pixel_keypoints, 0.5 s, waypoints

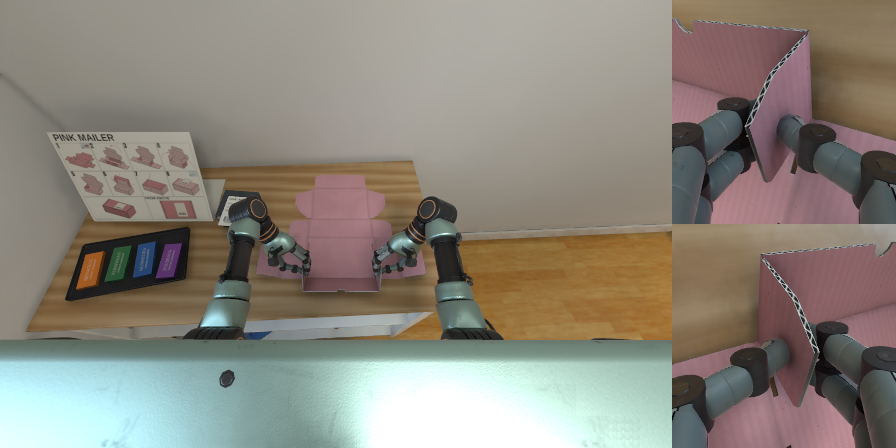R 131 135 745, -50 69 52, -87 -40 -30, 0, tips 0 -5 142, 12 8 147, -12 8 147. L -100 135 746, 50 70 52, -87 39 30, 0, tips 0 4 142, 12 -9 147, -12 -9 147. Base. Head 0 60. Camera 771, 0 -51 -86

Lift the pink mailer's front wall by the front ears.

R564517570543561549539557551t500512494i500489495m500489496 L444517569464561549470557550t500491495i500512494m500512494 B500500500 E503500
